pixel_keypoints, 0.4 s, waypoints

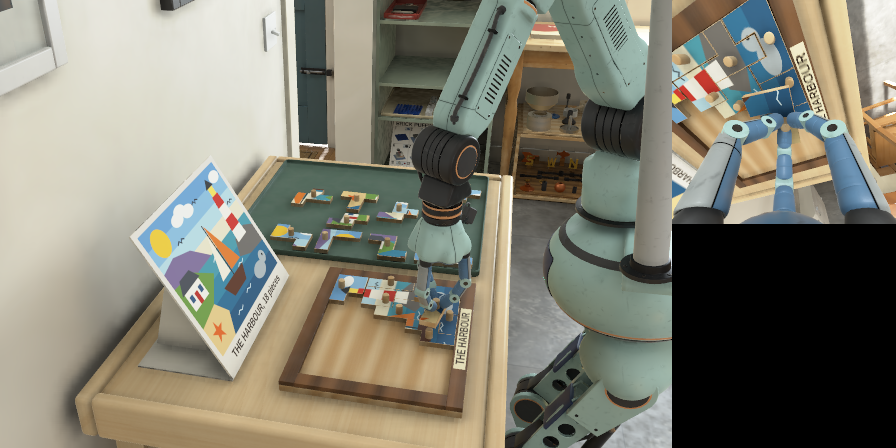R 160 120 1132, 1 87 49, 38 45 -81, 7, tips 0 -9 146, 10 6 146, -10 7 146. Base. Camera 729, -1 -88 -48

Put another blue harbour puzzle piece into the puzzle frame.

R609560440599655439608665445t500508497i490494494m511495494 B500500500
